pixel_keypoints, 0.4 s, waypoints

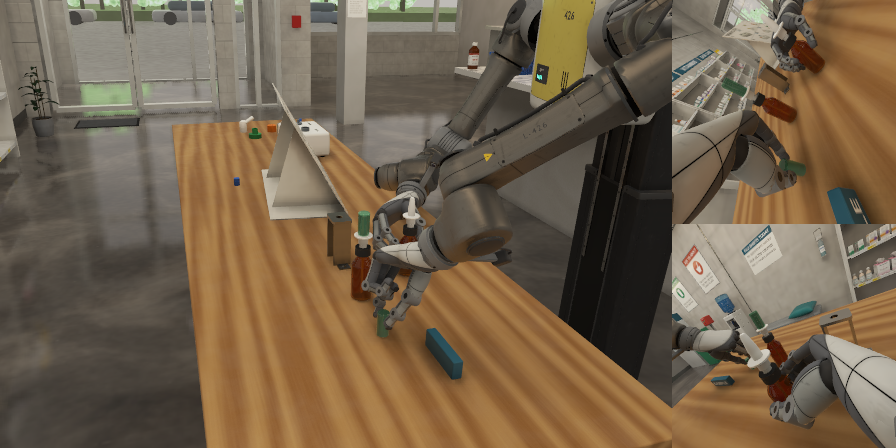R 139 46 1073, 26 76 -60, -95 10 -28, 31, tips 14 25 134, 25 71 135, 7 74 135, -11 72 131. L 77 143 879, -35 91 24, 48 40 -78, 5, tips 16 -35 134, 17 -66 136, 7 -47 78, -11 -43 69. Base. Camera 500, 1 -93 -38

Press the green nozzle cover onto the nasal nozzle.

R551468501578535500562538503t503533489i498484495m499489496r500496499 L576526497551632500544623496t501487496i502513496m500500496r500500496 B500500500
